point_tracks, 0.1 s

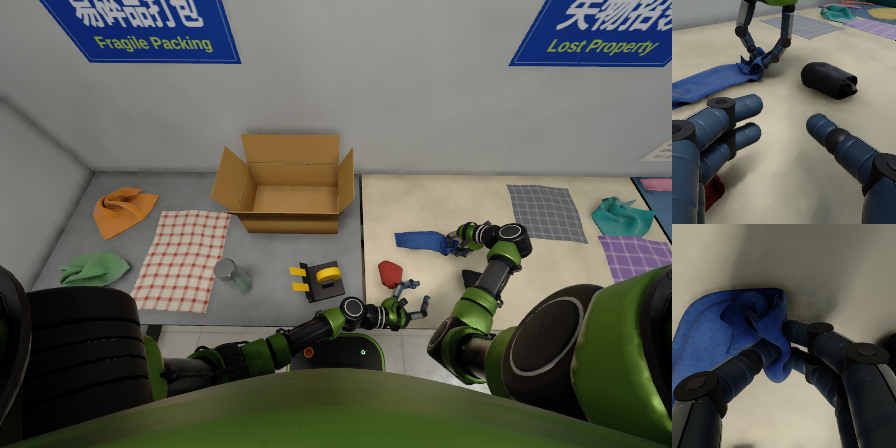R 416 84 939, -7 40 92, 64 72 -26, 1, tips 0 -11 147, 12 7 147, -12 6 149. L 256 210 819, 78 -40 48, 59 71 -38, 32, tips 0 25 146, 12 -24 147, -12 -24 147. Base. Head 0 62. Camera 1713, 0 -47 -88
0: (471.4, 234.8, 0.829)
1: (450.9, 244.8, 0.942)
2: (455.4, 249.1, 0.937)
3: (0.000, -0.011, 0.147)
4: (0.012, 0.007, 0.147)
5: (-0.012, 0.006, 0.149)
10: (392.0, 313.6, 0.761)
11: (424.6, 298.5, 0.809)
12: (412.6, 284.9, 0.828)
13: (0.000, 0.025, 0.146)
14: (0.012, -0.024, 0.147)
15: (-0.012, -0.024, 0.147)
base: (0.000, 0.000, 0.000)
head: (0.000, 1.084)

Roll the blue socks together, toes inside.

0: (470.7, 233.8, 0.830)
1: (450.7, 244.3, 0.942)
2: (455.0, 248.5, 0.936)
3: (0.000, -0.001, 0.143)
4: (0.012, 0.000, 0.144)
5: (-0.012, -0.005, 0.144)
10: (392.0, 313.5, 0.761)
11: (424.6, 298.6, 0.809)
12: (412.5, 284.8, 0.828)
13: (0.000, 0.026, 0.146)
15: (-0.012, -0.024, 0.146)
head: (0.003, 1.083)
